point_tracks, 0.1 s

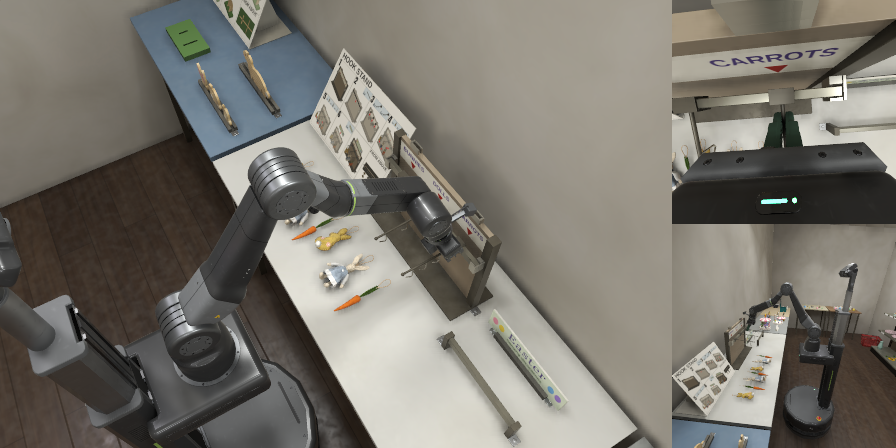R 281 66 1407, 34 38 86, 49 71 -51, 5. Base. Camera 1456, -4 -56 -83
0: (437.8, 232.0, 1.304)
1: (443.8, 245.7, 1.413)
2: (449.5, 252.9, 1.401)
base: (0.000, 0.000, 0.000)

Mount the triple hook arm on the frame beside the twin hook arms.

0: (437.9, 232.0, 1.304)
1: (441.0, 242.4, 1.420)
2: (452.1, 256.3, 1.396)
